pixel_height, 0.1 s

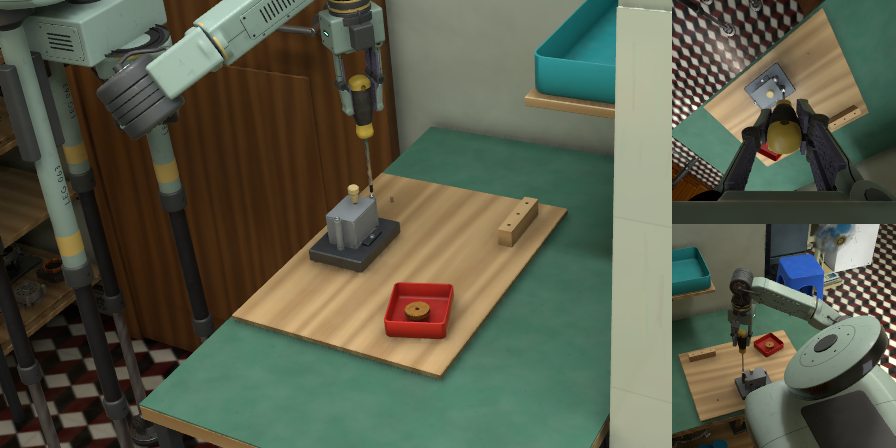R -48 744 1580, 0 100 0, 92 0 39, 31. Base. Camera 1008, -6 52 85, 99 11 0

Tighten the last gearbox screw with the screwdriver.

R358099265500437500469 B500500500
